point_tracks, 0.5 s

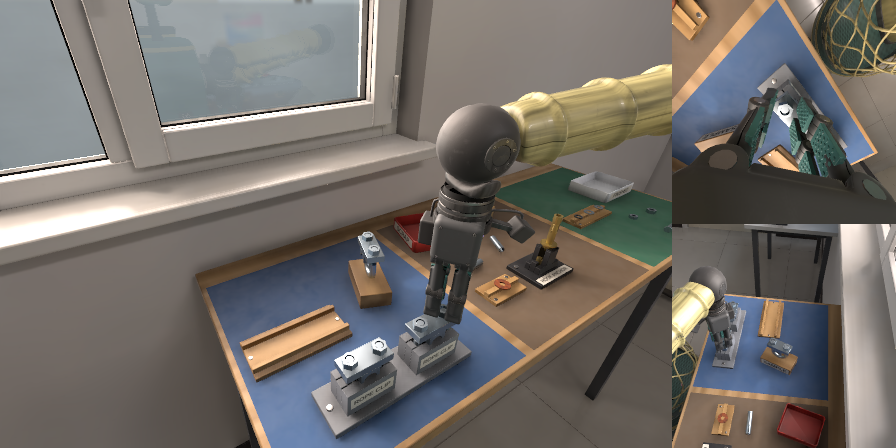R 160 109 506, 1 86 51, -43 46 -78, 28. Camera 465, -1 -86 -51
0: (459.0, 227.6, 0.446)
1: (448.0, 288.1, 0.525)
2: (441.9, 308.9, 0.488)

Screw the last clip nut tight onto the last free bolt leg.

0: (457.8, 231.9, 0.449)
1: (439.6, 290.3, 0.531)
2: (449.6, 313.4, 0.489)
